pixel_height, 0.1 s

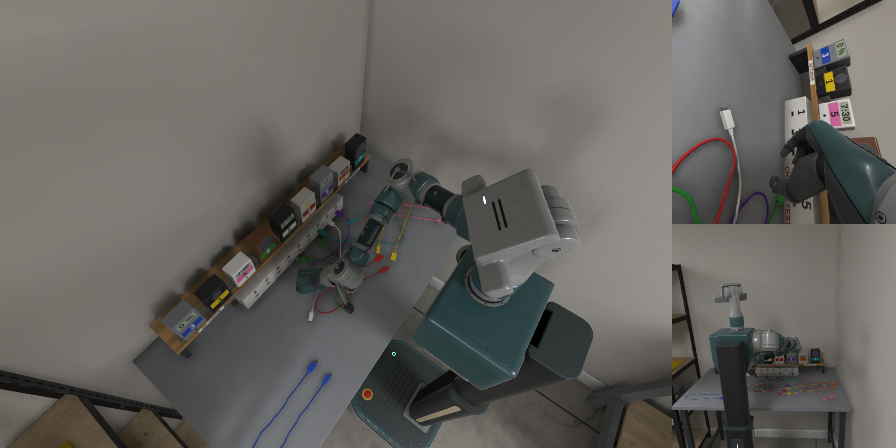R -91 1048 452, -15 88 46, -95 0 -31, 18, tips 15 23 125, 15 70 125, 6 43 74, -10 40 66, -21 39 60. Base. Camera 1119, 0 83 55, 100 0 0

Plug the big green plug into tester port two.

R306274072509466505499t500500500i500499500m500500500r500500500l500500500 B500500500
